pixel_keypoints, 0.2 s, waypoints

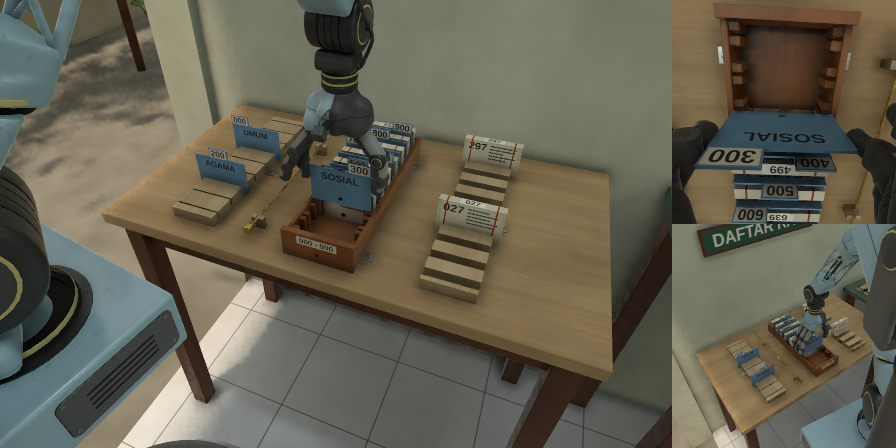R 8 -90 866, 1 76 65, -91 -25 31, 121, tips 0 -74 176, 30 100 174, 0 71 178, -30 101 173. Base. Camera 613, -2 -76 -64

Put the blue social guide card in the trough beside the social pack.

R503345505534443507474420502t500504501i500500499m500493501r500500500 B500500500
